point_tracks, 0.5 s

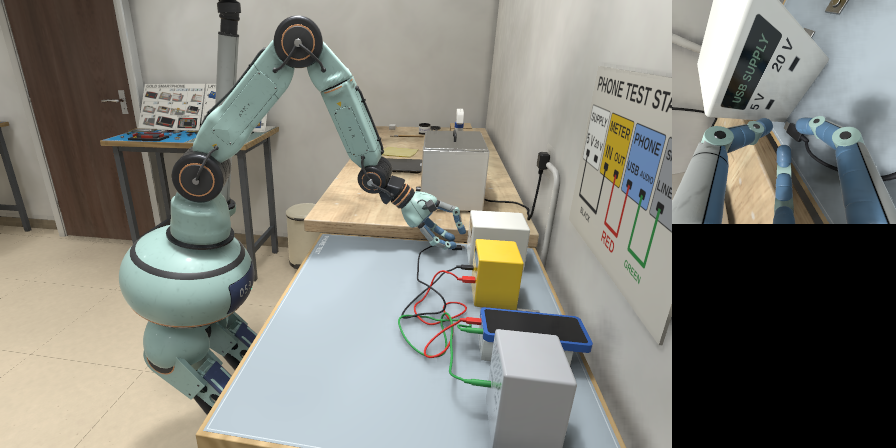R 294 31 1109, 79 61 10, -59 70 40, 32, tips 0 -24 147, 21 12 147, -20 12 146. Base. Camera 489, -2 -93 -38
0: (415.5, 206.2, 1.097)
1: (459.9, 228.3, 1.098)
2: (445.5, 242.6, 1.119)
3: (0.000, -0.024, 0.147)
4: (0.021, 0.012, 0.147)
5: (-0.020, 0.012, 0.146)
base: (0.000, 0.000, 0.000)

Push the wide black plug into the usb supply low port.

0: (416.8, 211.8, 1.101)
1: (460.9, 233.8, 1.103)
2: (446.8, 247.8, 1.123)
4: (0.020, 0.012, 0.147)
5: (-0.021, 0.012, 0.146)
